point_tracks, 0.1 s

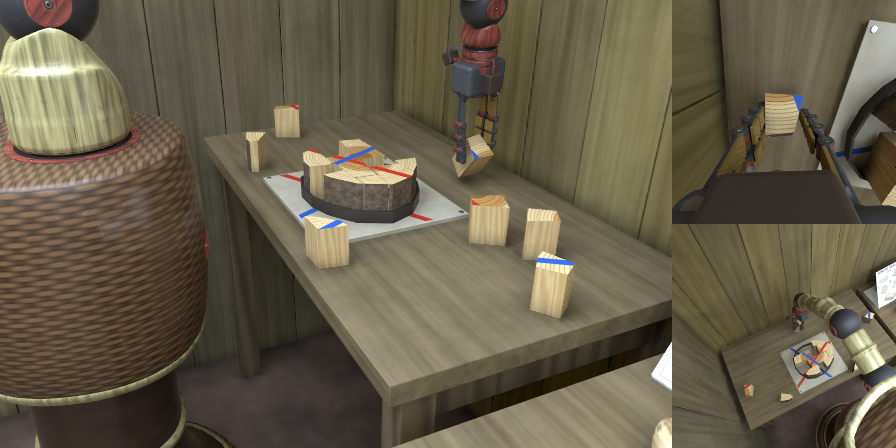R 270 -148 1243, 4 85 52, -83 32 -45, 44. Base. Camera 497, -1 -90 -44
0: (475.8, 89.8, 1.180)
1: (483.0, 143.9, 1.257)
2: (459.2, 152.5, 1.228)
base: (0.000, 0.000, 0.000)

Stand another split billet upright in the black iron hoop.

0: (463.2, 83.8, 1.210)
1: (481.3, 141.1, 1.258)
2: (459.9, 148.2, 1.230)
